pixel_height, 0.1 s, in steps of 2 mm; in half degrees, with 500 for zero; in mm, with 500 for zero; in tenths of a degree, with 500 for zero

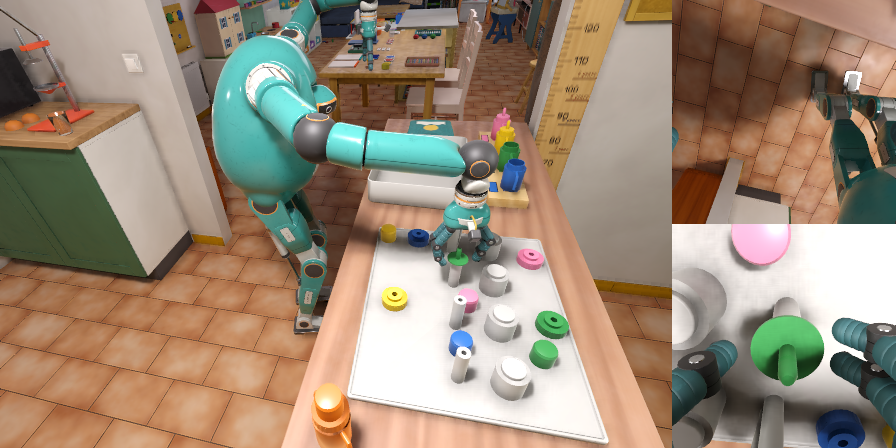R 235 558 590, 1 100 0, -100 1 4, 57, tips 0 -37 145, 12 36 146, -12 36 146. L 107 376 1534, 0 100 -1, 2 -1 -100, 126, tips 0 75 145, 12 -74 147, -12 -74 147. Base. Camera 1475, -4 61 79, 100 6 0

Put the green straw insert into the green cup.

R458255458500500500480t500507500i500493500m500493500 L368061549 B500500500
